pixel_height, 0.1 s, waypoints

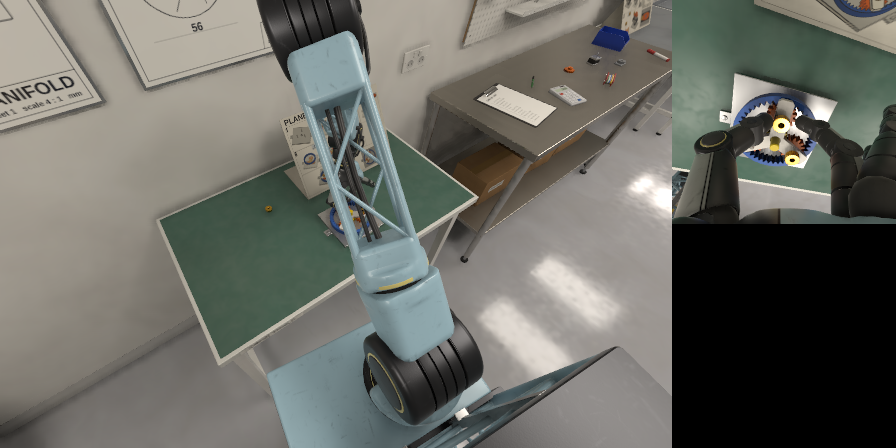R 26 805 716, 0 100 0, 67 0 74, 29, tips 0 -27 175, 30 125 157, 0 26 178, -30 124 157. Camera 867, 0 79 61, 100 0 0

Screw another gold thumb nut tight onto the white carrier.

R343201063500489500502t500499500i500500501m500500500
